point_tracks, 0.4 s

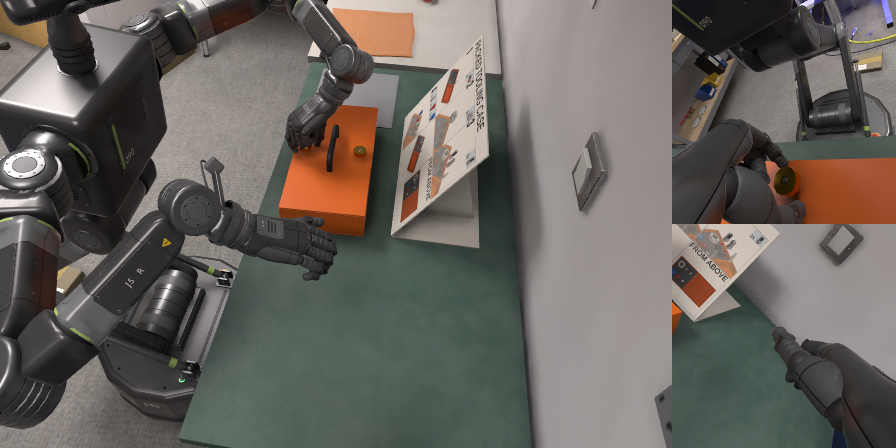R -63 68 819, 17 62 77, 98 -18 -7, 0, tips 64 96 79, 23 77 104, 5 80 110, -13 75 105, -31 66 89. L -69 -185 1164, 0 64 77, 92 -31 26, 23, tips 15 -21 124, 15 -74 125, 6 -44 69, -10 -41 61, -21 -39 55. Base. Camera 862, 0 -64 -77
0: (277.9, 218.2, 0.727)
1: (290.5, 265.2, 0.819)
2: (302.4, 263.1, 0.818)
3: (0.064, 0.096, 0.079)
4: (0.023, 0.077, 0.104)
5: (0.005, 0.080, 0.110)
6: (-0.013, 0.075, 0.105)
7: (-0.031, 0.066, 0.089)
10: (303.1, 101.6, 1.072)
11: (314.2, 141.5, 1.170)
12: (296.9, 146.4, 1.159)
13: (0.015, -0.021, 0.124)
14: (0.015, -0.074, 0.125)
15: (0.006, -0.044, 0.069)
16: (-0.010, -0.041, 0.061)
17: (-0.021, -0.039, 0.055)
base: (0.000, 0.000, 0.000)

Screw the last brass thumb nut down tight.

0: (277.5, 217.8, 0.726)
1: (290.2, 264.9, 0.819)
2: (302.1, 262.8, 0.818)
3: (0.063, 0.096, 0.080)
6: (-0.013, 0.075, 0.104)
10: (302.6, 100.1, 1.073)
11: (307.4, 136.9, 1.178)
12: (302.4, 148.9, 1.151)
14: (0.015, -0.075, 0.125)
15: (0.006, -0.043, 0.074)
16: (-0.010, -0.039, 0.064)
17: (-0.021, -0.039, 0.058)
